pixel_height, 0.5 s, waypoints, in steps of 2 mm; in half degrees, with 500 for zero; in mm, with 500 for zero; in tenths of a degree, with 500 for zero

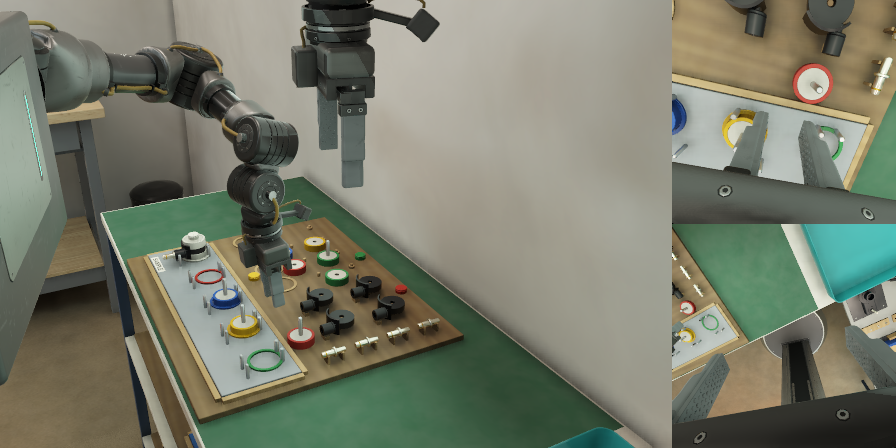R 1 231 673, 0 100 0, 21 0 -98, 110. L -118 613 1033, 9 100 5, 44 0 -90, 30. Base. Camera 1539, -1 42 91, 100 1 0

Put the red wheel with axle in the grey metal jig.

R338154654 L299309450494500510500 B500500500
